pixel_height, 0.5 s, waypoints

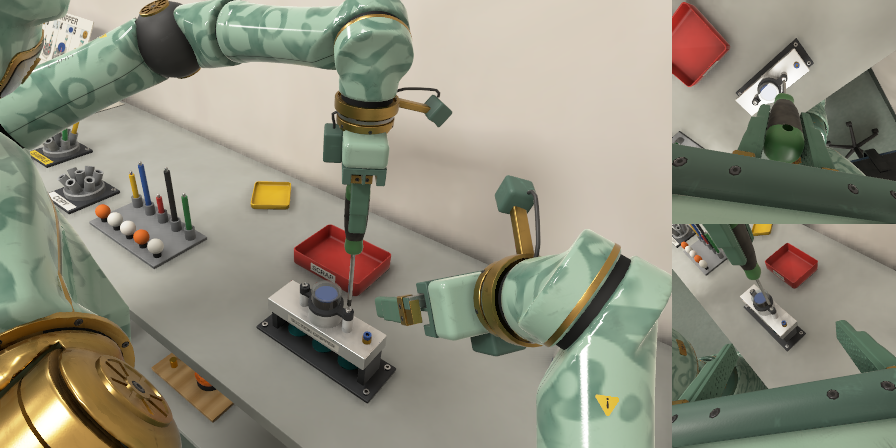R 123 344 371, -24 66 71, 95 0 31, 110. L 42 331 502, 0 100 0, -1 0 -100, 32. Base. Camera 614, 3 57 82, 100 -5 0

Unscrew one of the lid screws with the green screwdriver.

R436295270500500500501 L356213284500628501469 B500500500
